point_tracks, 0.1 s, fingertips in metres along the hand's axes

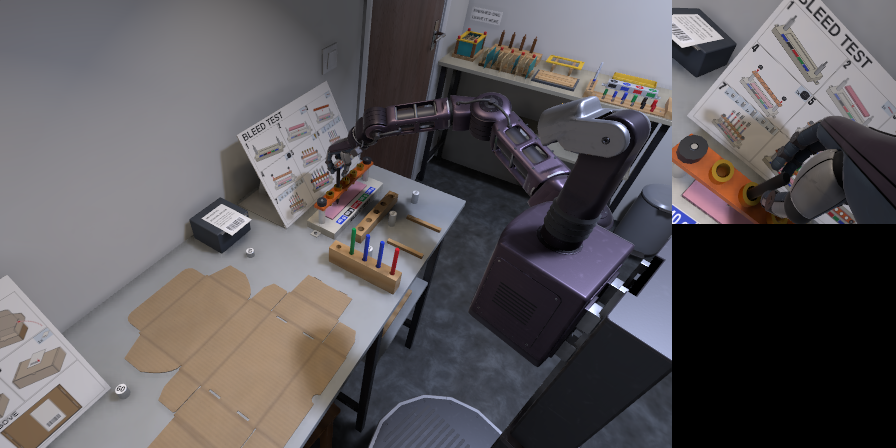R 7 -149 1156, -2 74 67, -83 -39 39, 20, tips 13 23 105, 20 55 105, 5 56 106, -8 34 55, -18 32 49. Base. Camera 843, 3 -73 -69
0: (338.8, 132.6, 1.075)
1: (343.5, 172.6, 1.148)
2: (331.6, 167.8, 1.164)
3 thumb: (0.013, 0.023, 0.105)
4 index: (0.020, 0.055, 0.105)
5 middle: (0.005, 0.056, 0.106)
6 ring: (-0.008, 0.034, 0.055)
7 little: (-0.018, 0.032, 0.049)
base: (0.000, 0.000, 0.000)

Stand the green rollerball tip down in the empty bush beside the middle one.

0: (339.0, 131.6, 1.073)
1: (343.7, 171.8, 1.146)
2: (331.8, 167.0, 1.162)
3 thumb: (0.013, 0.023, 0.104)
5 middle: (0.005, 0.057, 0.105)
7 little: (-0.018, 0.033, 0.050)
